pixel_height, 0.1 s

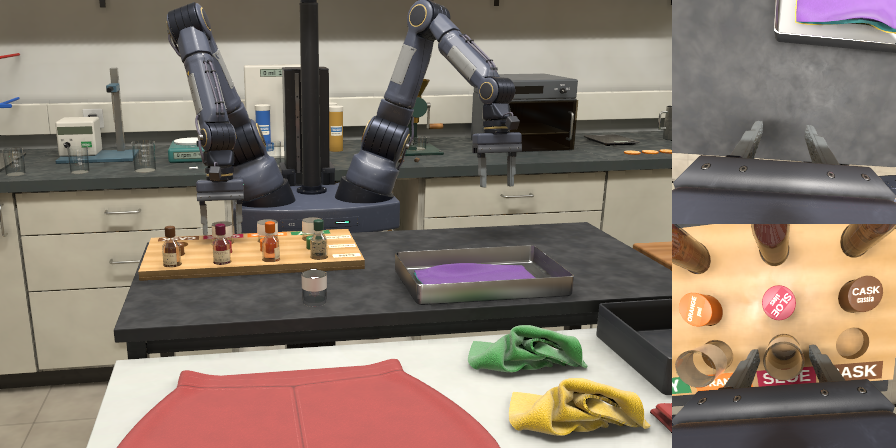R -280 492 1658, 2 99 -13, -99 0 -13, 70. L 398 394 1726, 2 99 -17, -99 0 -13, 59. Base. Camera 550, 0 28 96, 100 1 0

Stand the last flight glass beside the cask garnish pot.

R221224069500500500500 L496181156 B500500500
